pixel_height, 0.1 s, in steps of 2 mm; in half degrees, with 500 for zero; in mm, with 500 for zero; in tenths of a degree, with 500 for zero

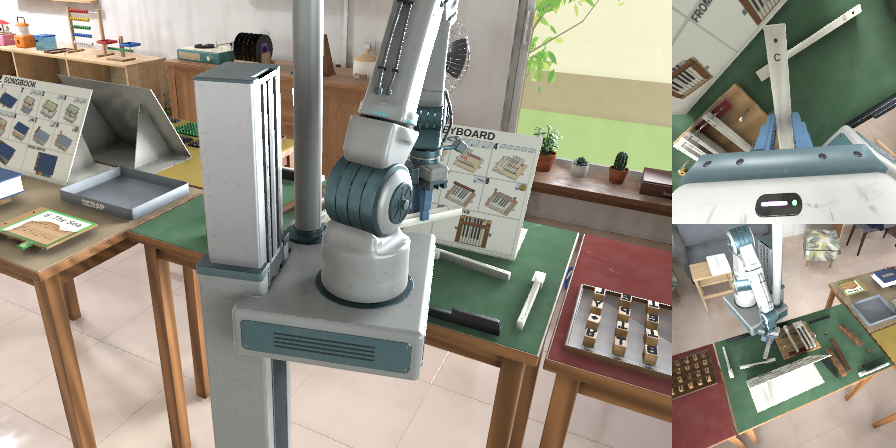R 198 517 1153, 1 100 -1, 47 -1 -88, 22. Base. Camera 1431, 1 43 90, 100 -2 0

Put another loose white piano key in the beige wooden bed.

R394210454500464501479 B500500500
